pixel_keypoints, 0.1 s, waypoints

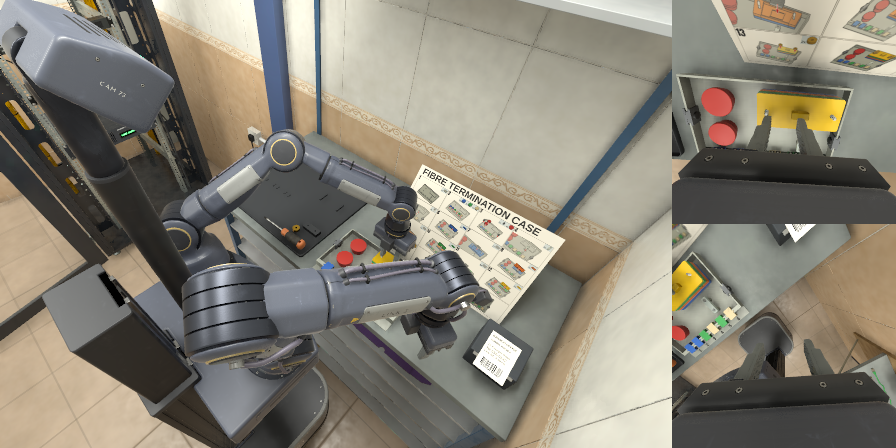R 162 228 666, -2 65 76, 27 74 -62, 56. L 161 97 994, -3 66 75, 74 52 -43, 36. Base. Camera 902, 2 -65 -76

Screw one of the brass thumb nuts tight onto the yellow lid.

R593627500571642500587695500 L533489528537538524521520527 B500500500
